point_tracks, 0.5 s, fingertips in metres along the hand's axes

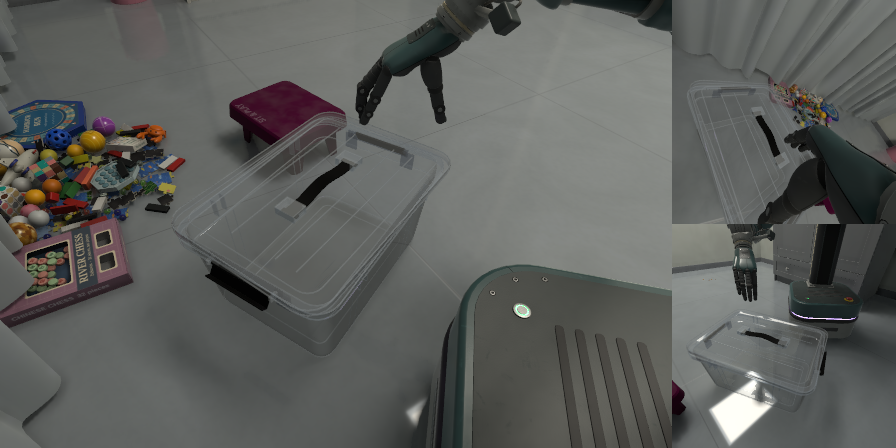R 102 -167 627, 0 71 71, -100 -2 2, 96, tips 15 -12 123, 21 106 124, 4 106 125, -13 107 122, -28 104 102. Camera 666, 0 -71 -71
0: (411.3, 34.3, 0.542)
1: (439.2, 115.3, 0.626)
2: (363.7, 114.6, 0.628)
3 thumb: (0.015, -0.012, 0.123)
4 index: (0.021, 0.106, 0.124)
5 middle: (0.004, 0.106, 0.125)
6 ring: (-0.013, 0.107, 0.122)
7 little: (-0.028, 0.104, 0.102)

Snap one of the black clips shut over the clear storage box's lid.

0: (341.9, 79.2, 0.584)
1: (373.7, 142.0, 0.683)
2: (308.2, 157.3, 0.653)
